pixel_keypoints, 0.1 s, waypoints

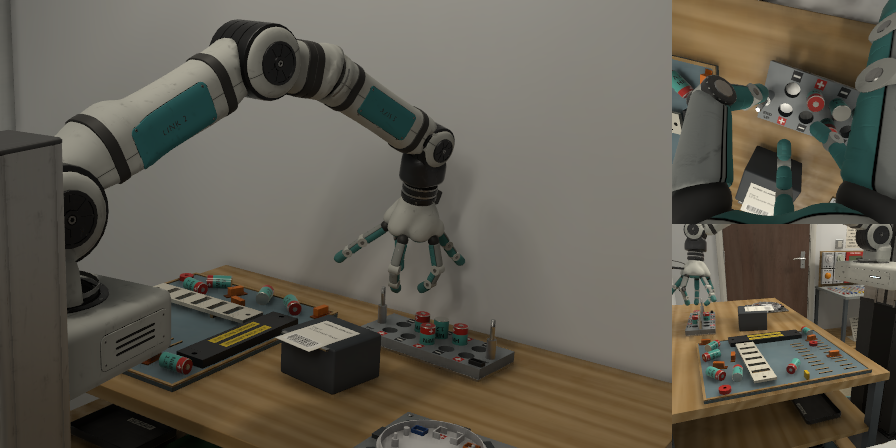R 121 90 1735, -12 89 44, 18 46 -87, 63, tips 0 -39 147, 110 -36 132, 23 32 146, -23 32 147, -113 -37 129. Base. Camera 644, 4 -97 -26

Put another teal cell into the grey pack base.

R559474513547554509556582510t500500500i503499497m500501500r500500500l499500500 B500500500
